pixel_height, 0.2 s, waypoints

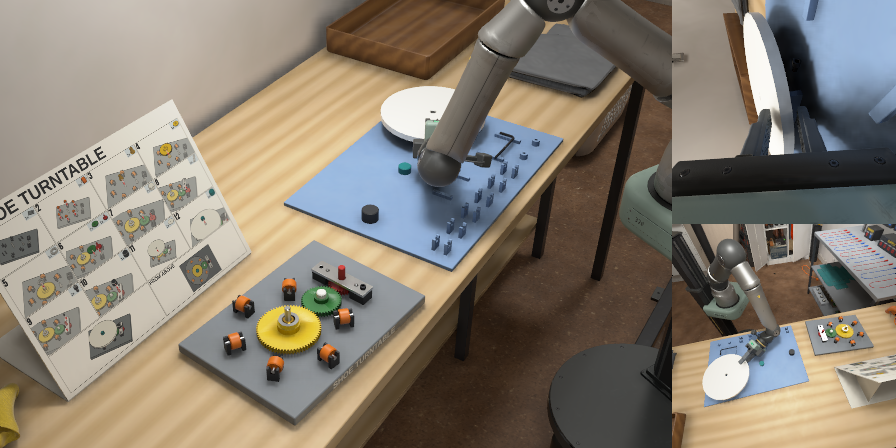R 189 959 1528, 7 34 94, -2 94 -34, 28. Base. Camera 1003, -1 61 79, 100 1 0

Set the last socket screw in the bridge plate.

R433138044500500500472 B500500500
